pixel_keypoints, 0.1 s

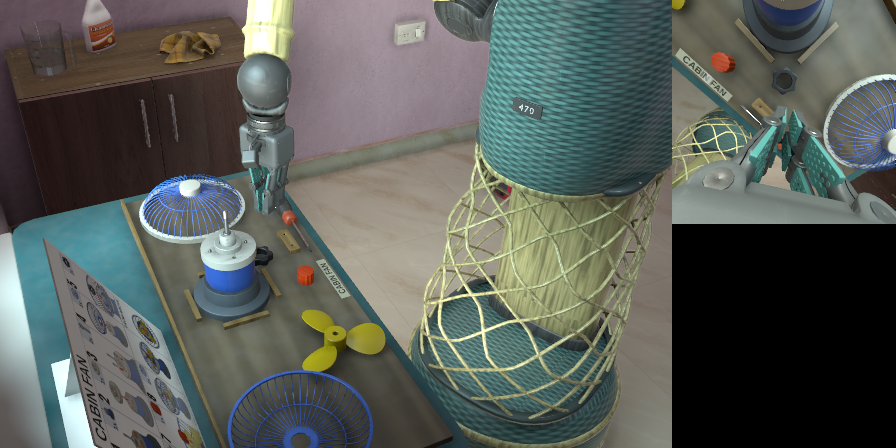R -119 -45 1330, -2 80 60, -82 -36 45, 7. Camera 864, 2 -81 -59

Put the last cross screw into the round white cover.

R423355449432449455421445450
